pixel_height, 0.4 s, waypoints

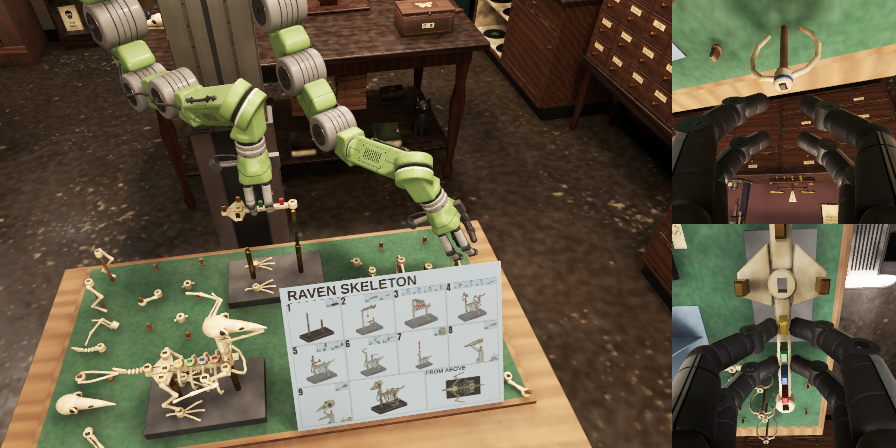R -192 712 821, 0 100 0, -13 0 99, 6, tips 18 -11 146, 18 11 146, -18 11 146, -18 -11 146. L 273 848 810, 53 84 -9, 17 0 99, 24, tips 18 20 147, 18 -20 147, -18 -20 147, -18 20 146. Base. Camera 979, -3 69 73, 100 4 0

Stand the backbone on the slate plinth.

R262211253501500499494t500518491i500473485m500473485r500527485 L465246131500500500499t500500500i500500500m500499500r500500500 B500500500
